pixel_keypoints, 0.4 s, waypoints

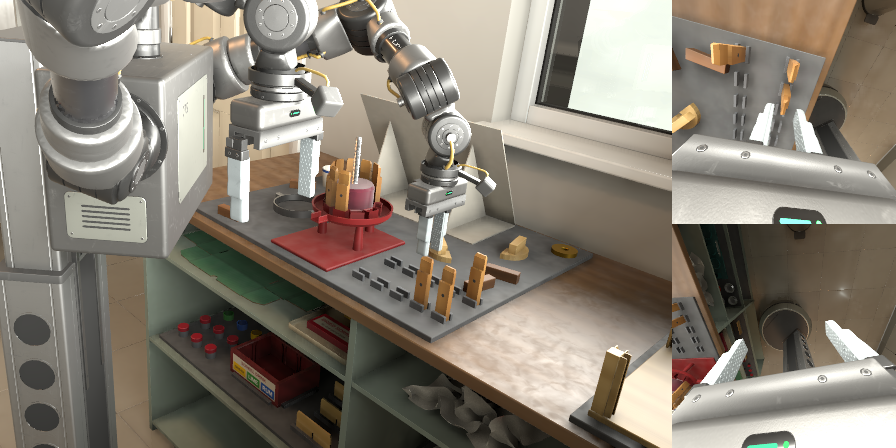R -73 -32 780, -7 92 38, -59 27 -76, 110. L 167 39 1163, -7 93 37, -72 21 -66, 28. Base. Camera 598, 8 -92 -38

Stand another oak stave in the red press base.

R442310500 L599458509582557509598547509 B500500500
